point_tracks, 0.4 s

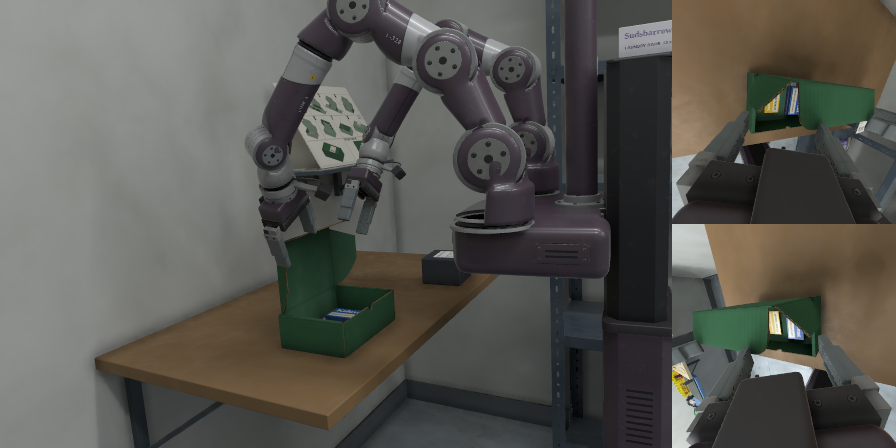R 43 -4 1289, -27 94 -21, 42 31 85, 94. L -79 39 1084, 19 77 61, 46 -62 64, 94. Base. Camera 433, -8 -98 -16
0: (366.3, 174.9, 1.314)
1: (343.1, 213.5, 1.240)
2: (362.1, 228.8, 1.337)
10: (280.4, 194.0, 1.011)
11: (309.6, 224.6, 1.121)
12: (280.6, 261.3, 1.048)
base: (0.000, 0.000, 0.000)

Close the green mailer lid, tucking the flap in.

0: (367.2, 187.8, 1.318)
1: (346.4, 227.8, 1.243)
2: (366.5, 241.7, 1.338)
10: (282.6, 210.7, 1.016)
11: (313.4, 240.4, 1.123)
12: (285.9, 278.0, 1.048)
